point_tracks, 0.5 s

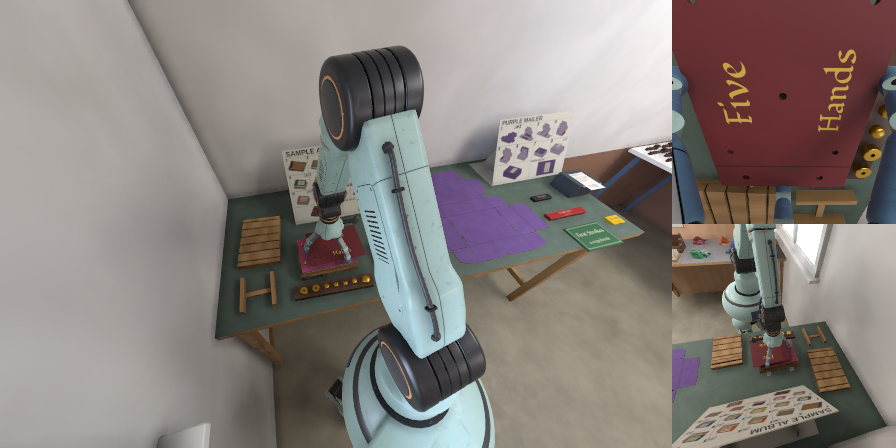R -21 78 804, 0 65 76, -27 73 -63, 142, tips 0 -89 142, 77 43 143, -76 42 143. Base. Head -43 50. Camera 731, 0 -65 -76
0: (328.4, 222.8, 0.713)
1: (335.2, 227.9, 0.855)
2: (322.3, 263.8, 0.753)
3: (0.000, -0.089, 0.142)
4: (0.077, 0.043, 0.143)
5: (-0.076, 0.042, 0.143)
base: (0.000, 0.000, 0.000)
head: (-0.757, 0.865)

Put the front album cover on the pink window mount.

0: (317.7, 225.9, 0.708)
1: (326.6, 229.8, 0.850)
2: (312.5, 266.6, 0.750)
3: (0.001, -0.081, 0.146)
4: (0.070, 0.036, 0.147)
5: (-0.071, 0.039, 0.146)
head: (-0.755, 0.865)
